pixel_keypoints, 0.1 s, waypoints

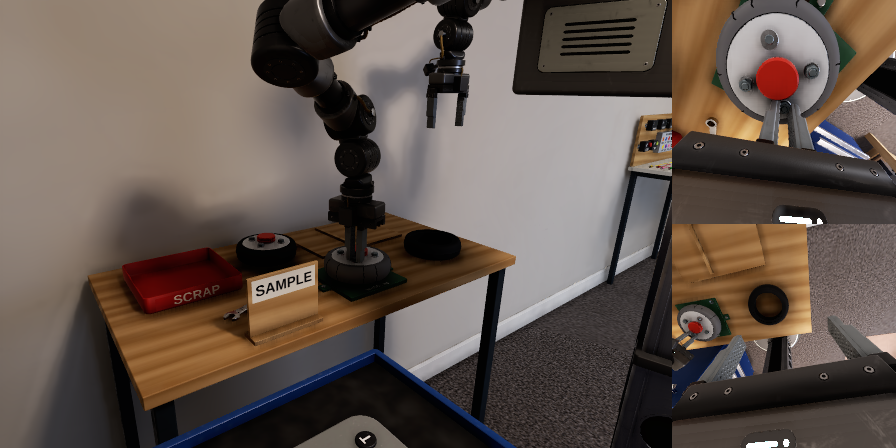R 285 -264 1117, -1 95 30, 76 -19 62, 110. L 41 66 915, -1 95 30, 84 17 -52, 13. Base. Camera 1255, 1 -95 -30

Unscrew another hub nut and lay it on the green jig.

R612275500592348500622346500 L520463499524544513513546486 B500500500
